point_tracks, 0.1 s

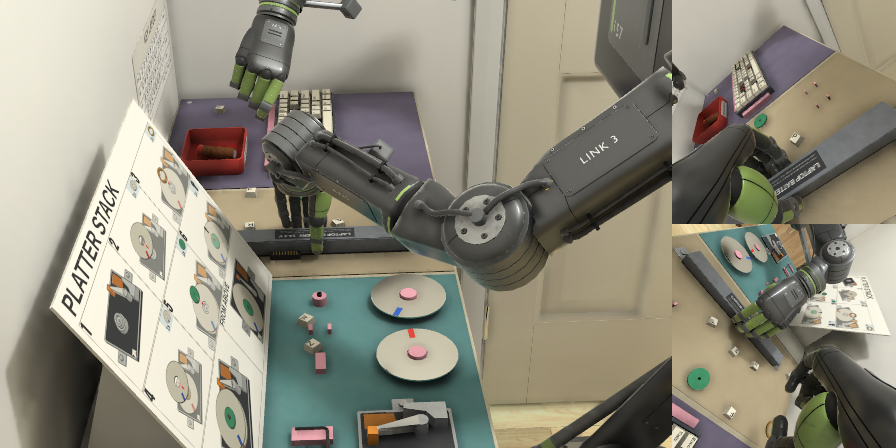R -113 -161 1416, -32 81 48, 1 51 -86, 16, tips 17 25 106, 17 69 108, 7 43 74, -10 40 66, -22 39 59. L -26 15 1335, 4 85 53, 1 53 -85, 28, tips 15 -24 125, 21 -68 126, 4 -68 125, -13 -68 122, -27 -64 109. Base. Camera 1523, -3 -86 -52
0: (282.0, 39.2, 1.358)
1: (258.5, 108.2, 1.431)
2: (257.1, 118.3, 1.400)
3: (0.017, 0.025, 0.106)
4: (0.017, 0.069, 0.108)
5: (0.007, 0.043, 0.074)
6: (-0.010, 0.040, 0.066)
7: (-0.022, 0.039, 0.059)
10: (311.8, 157.4, 1.271)
11: (316.1, 243.6, 1.314)
12: (316.2, 224.7, 1.355)
13: (0.015, -0.024, 0.125)
14: (0.021, -0.068, 0.126)
15: (0.004, -0.068, 0.125)
16: (-0.013, -0.068, 0.122)
17: (-0.027, -0.064, 0.109)
base: (0.000, 0.000, 0.000)

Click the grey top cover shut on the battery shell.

0: (282.1, 39.2, 1.358)
1: (258.6, 108.2, 1.431)
2: (257.2, 118.4, 1.401)
7: (-0.021, 0.039, 0.059)
10: (312.0, 158.1, 1.272)
11: (316.4, 245.8, 1.311)
12: (316.4, 224.1, 1.359)
13: (0.015, -0.020, 0.125)
14: (0.021, -0.073, 0.126)
15: (0.004, -0.073, 0.125)
16: (-0.013, -0.073, 0.122)
17: (-0.027, -0.070, 0.109)
